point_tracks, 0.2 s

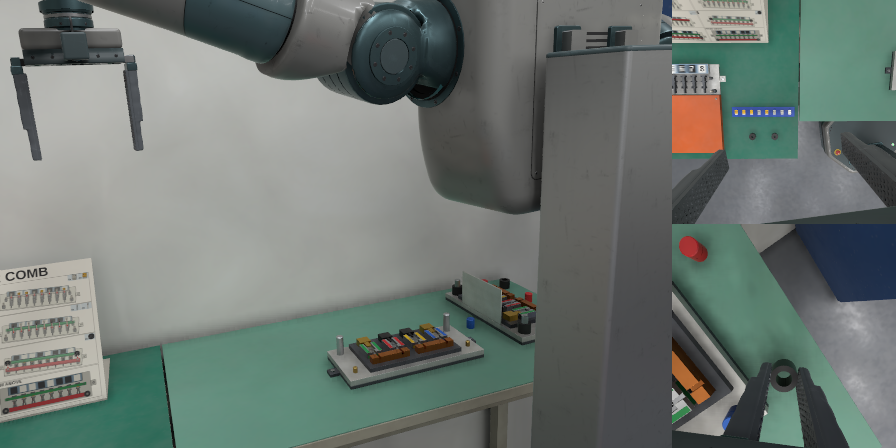R 593 210 1358, 5 97 24, 93 4 -37, 29. L -368 -115 820, 5 97 24, 88 -16 45, 128. Base. Camera 608, -5 -97 -25
0: (577.9, 262.1, 1.329)
1: (564.6, 307.4, 1.367)
2: (586.1, 309.3, 1.350)
10: (74.4, 62.1, 0.790)
11: (139.5, 141.2, 0.853)
12: (32.0, 151.0, 0.786)
base: (0.000, 0.000, 0.000)

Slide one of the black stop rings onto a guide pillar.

0: (573.2, 241.4, 1.315)
1: (562.0, 288.0, 1.351)
2: (579.3, 289.3, 1.337)
10: (74.3, 62.1, 0.790)
11: (139.5, 141.2, 0.853)
12: (31.9, 151.0, 0.786)
